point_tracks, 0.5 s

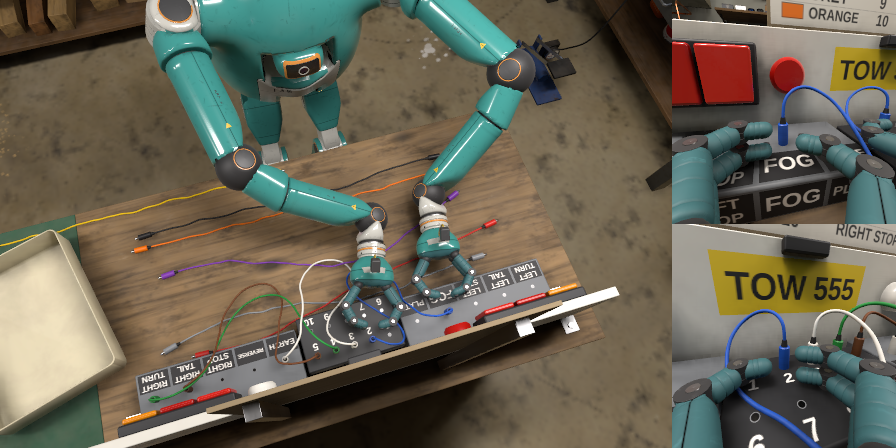R 74 212 1039, -1 95 -31, -100 -3 -8, 22, tips 0 -20 129, 12 19 131, -12 19 130. L 228 153 1060, 10 93 -35, -99 10 0, 22, tips 0 20 130, 12 -19 131, -12 -19 130. Base. Camera 1110, 1 -35 -94
0: (370.8, 270.0, 1.076)
1: (382.0, 328.6, 1.041)
2: (361.5, 328.3, 1.038)
3: (0.000, -0.020, 0.129)
4: (0.012, 0.019, 0.131)
5: (-0.012, 0.019, 0.130)
10: (436.1, 242.1, 1.102)
11: (435.7, 298.4, 1.060)
12: (456.0, 296.3, 1.061)
13: (0.000, 0.020, 0.130)
14: (0.012, -0.019, 0.131)
15: (-0.012, -0.019, 0.130)
base: (0.000, 0.000, 0.000)

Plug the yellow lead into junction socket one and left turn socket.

0: (335.6, 257.8, 1.030)
1: (370.8, 308.5, 0.997)
2: (351.1, 317.3, 0.991)
4: (0.012, 0.018, 0.130)
10: (441.3, 192.6, 1.059)
11: (414.4, 242.2, 1.026)
12: (434.6, 249.4, 1.024)
14: (0.012, -0.020, 0.131)
